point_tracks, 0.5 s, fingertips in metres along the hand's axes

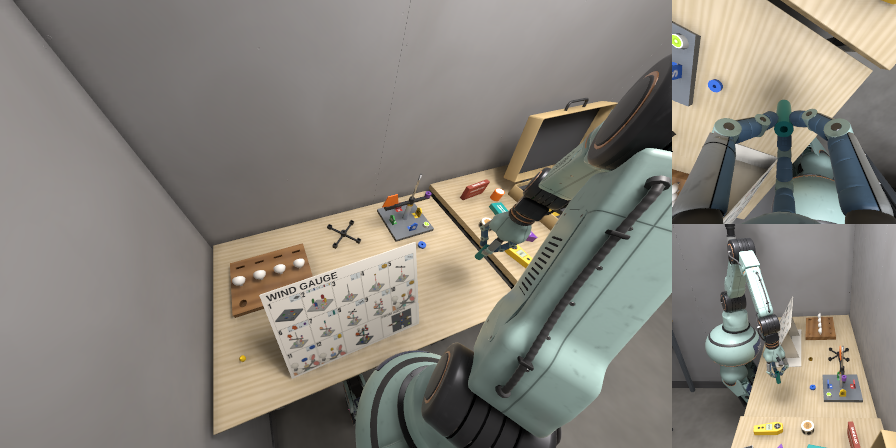R 476 74 701, -2 61 79, 28 76 -58, 16, tips 0 -16 146, 14 7 146, -13 8 146. Base. Camera 771, 0 -62 -78
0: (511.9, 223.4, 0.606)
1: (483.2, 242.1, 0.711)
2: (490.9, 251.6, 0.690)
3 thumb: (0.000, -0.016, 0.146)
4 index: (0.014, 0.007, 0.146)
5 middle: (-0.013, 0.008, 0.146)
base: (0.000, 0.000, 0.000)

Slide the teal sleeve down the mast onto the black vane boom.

0: (494.7, 173.5, 0.587)
1: (468.6, 202.6, 0.686)
2: (474.4, 207.1, 0.675)
3 thumb: (0.000, -0.004, 0.140)
4 index: (-0.003, 0.000, 0.137)
5 middle: (0.001, -0.003, 0.138)
